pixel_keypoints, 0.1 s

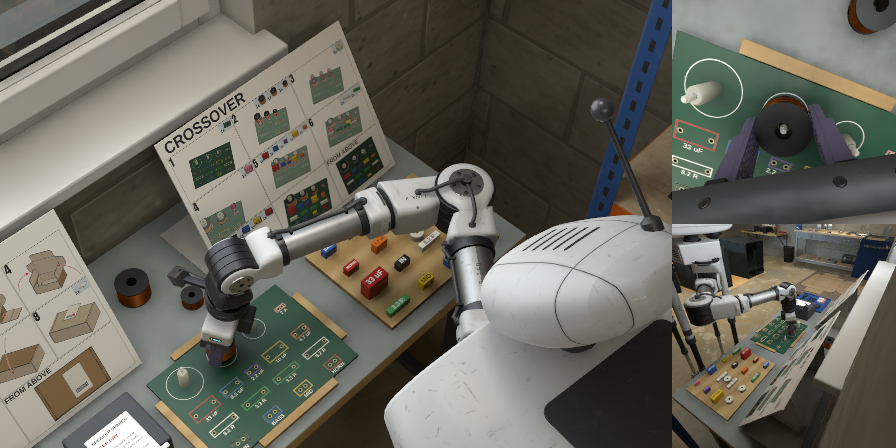R -186 194 1616, -17 60 78, 20 -76 62, 47. Base. Camera 2180, 0 -63 -77

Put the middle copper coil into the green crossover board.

R391624506380706507390661503
